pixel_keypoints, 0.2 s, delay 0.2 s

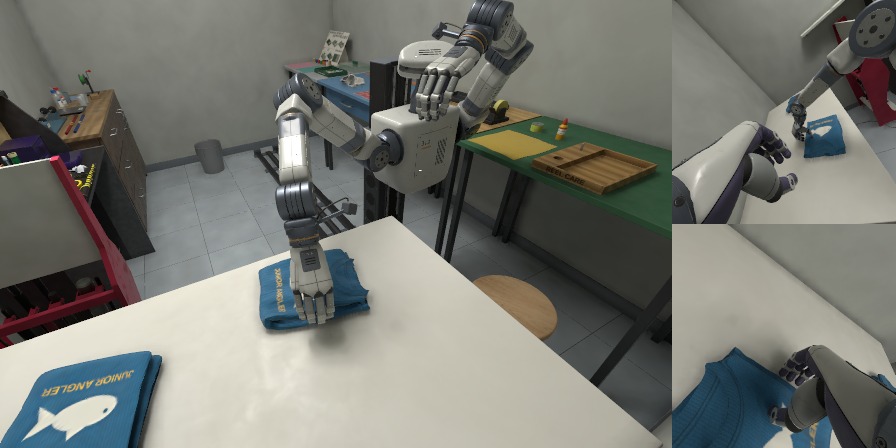R -30 166 677, 2 76 65, 25 63 -74, 45, tips 15 17 124, 21 77 125, 4 77 125, -13 77 121, -28 79 109. L 202 -236 690, -14 89 42, 75 -19 64, 22, tips 15 -28 124, 21 -66 125, 4 -65 125, -13 -67 121, -28 -68 109. Base. Camera 1362, -5 -81 -58

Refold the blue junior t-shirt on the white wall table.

R484568510484607506489641513t500500500i500500500m500500500r500500500l500500500 L608241500599335503586334497t500501500i500499500m500500500r500500500l500501500 B500500500
